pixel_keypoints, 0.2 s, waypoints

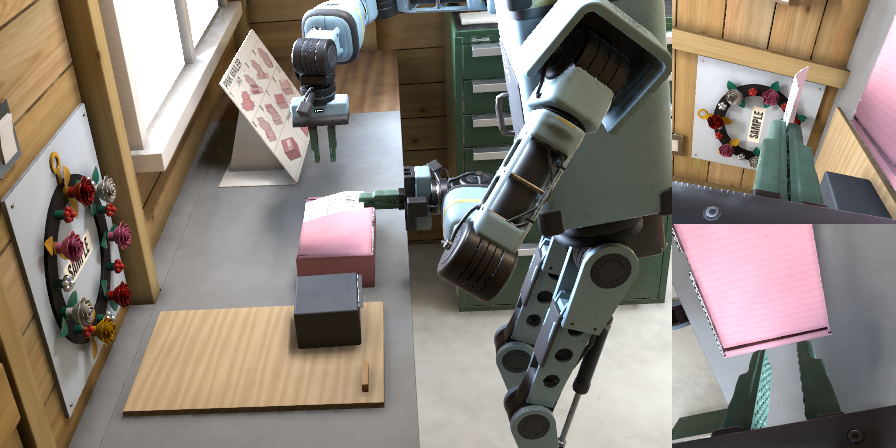R -23 -140 1774, 9 87 48, -99 5 9, 22. L 54 -44 1614, -100 4 7, 6 87 49, 0. Base. Camera 920, -8 -87 -48

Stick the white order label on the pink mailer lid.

R482313500 L586442528524458532523445532 B500500500
